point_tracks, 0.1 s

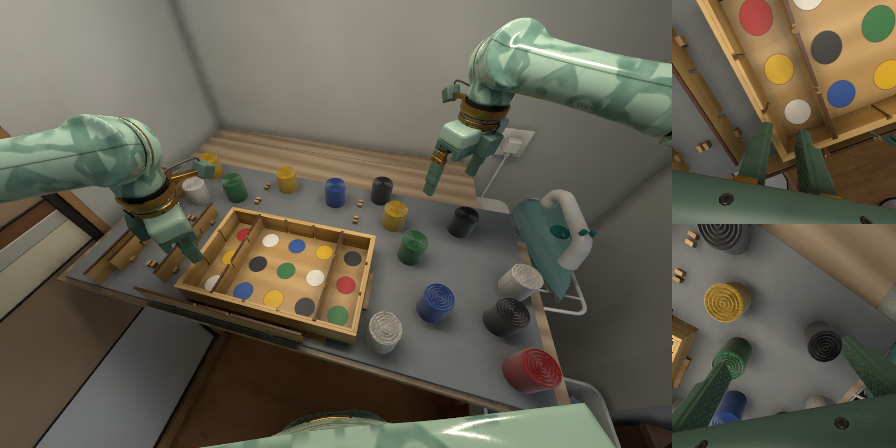R 233 -91 502, -1 65 76, 86 -38 33, 110. L -263 48 456, 0 65 76, 62 60 -51, 24. Base. Camera 491, 0 -65 -76
0: (476.6, 120.4, 0.411)
1: (426.7, 188.4, 0.481)
2: (472.5, 167.9, 0.524)
10: (155.3, 202.5, 0.364)
11: (195.6, 256.9, 0.445)
12: (187.8, 241.5, 0.467)
base: (0.000, 0.000, 0.000)

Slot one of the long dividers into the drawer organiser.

0: (476.6, 120.4, 0.411)
1: (426.8, 188.5, 0.481)
2: (472.5, 167.9, 0.524)
10: (142.0, 206.3, 0.359)
11: (183.0, 263.1, 0.436)
12: (179.6, 243.8, 0.463)
